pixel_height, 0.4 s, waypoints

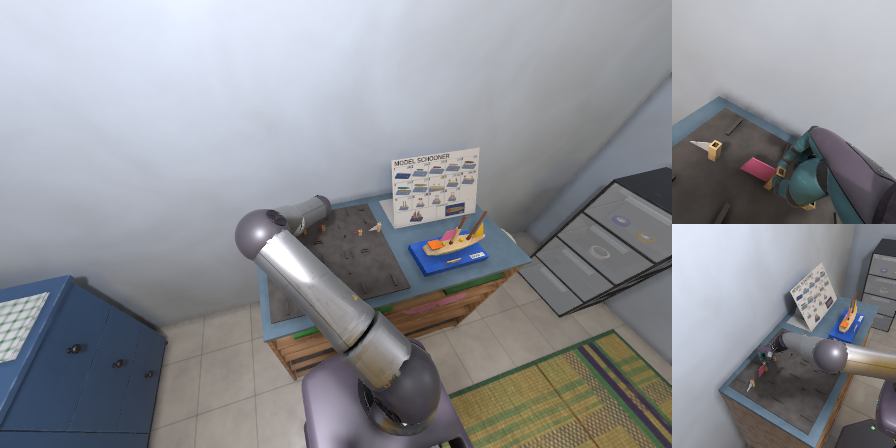R -132 735 668, -19 98 1, -25 -5 97, 4, tips 15 32 124, 16 58 126, 6 44 74, -10 40 66, -21 39 59. Base. Head -16 47. Camera 812, 0 74 67, 100 0 0

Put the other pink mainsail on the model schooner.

R302221084500500500497t502516495i503482493m500500496r500500496l501500497
